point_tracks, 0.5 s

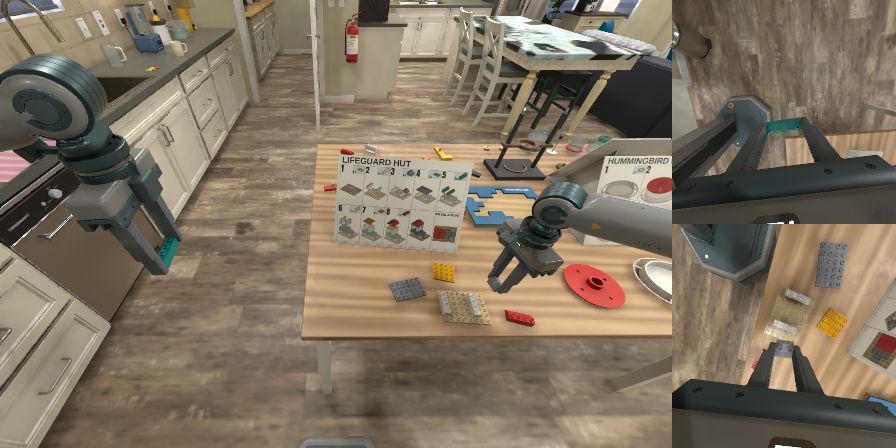R 416 148 677, 0 71 71, -17 -70 70, 31. L -299 48 466, 0 71 71, -8 -70 71, 63. Base. Head 0 45. Camera 711, 0 -71 -71
0: (521.3, 251.3, 0.592)
1: (504.0, 289.6, 0.659)
2: (492.1, 272.8, 0.694)
10: (127.7, 197.3, 0.382)
11: (173.5, 233.2, 0.495)
12: (155.9, 269.7, 0.437)
base: (0.000, 0.000, 0.000)
head: (0.001, 0.781)

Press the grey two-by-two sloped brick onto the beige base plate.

0: (508.4, 270.1, 0.632)
1: (489.2, 299.4, 0.710)
2: (486.7, 292.7, 0.724)
10: (127.7, 197.1, 0.382)
11: (172.6, 235.0, 0.492)
12: (157.2, 267.0, 0.441)
